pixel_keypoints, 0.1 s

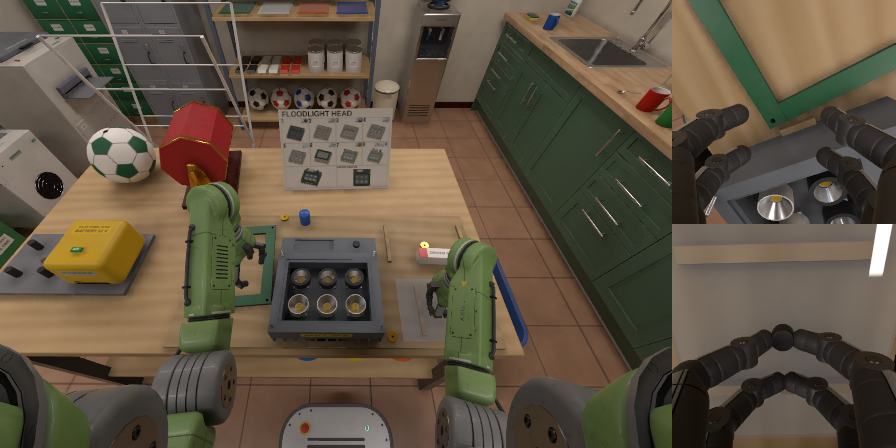R 283 229 766, 0 62 78, 0 78 -62, 12, tips 19 -14 146, 18 14 146, -18 6 143, -18 -6 143. L -235 119 721, 0 62 78, 42 -71 56, 54, tips 19 35 146, 18 -35 147, -18 -35 146, -18 36 146. Base. Head 0 52. Camera 786, 0 -62 -79

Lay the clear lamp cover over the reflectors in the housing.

R614590491599613488600623497t500513495i500481492m500490496r500510496 L398527500418551497403581503t500500500i500500500m500500500r500500500 B500500500
